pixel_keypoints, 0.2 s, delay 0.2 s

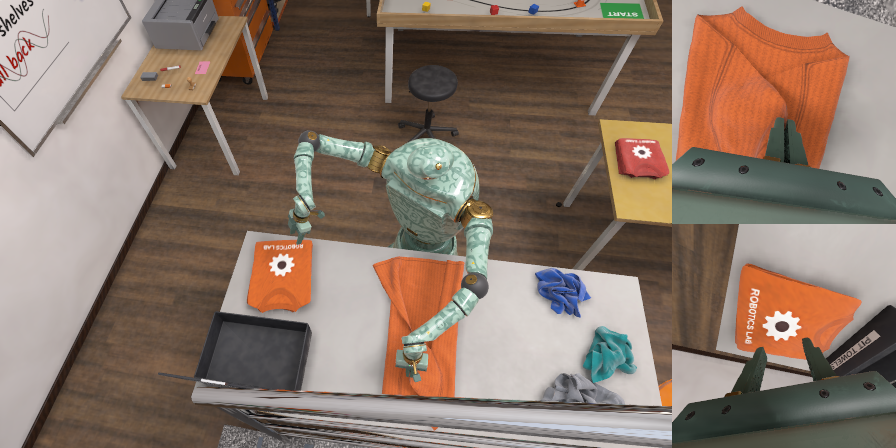R -169 53 1822, -22 65 72, 49 72 -50, 50. L 276 558 1615, 5 72 69, -98 -9 17, 3. Base. Camera 1766, -9 -53 -85

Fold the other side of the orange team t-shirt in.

R464489500 L570699524566723522569724523 B500500500
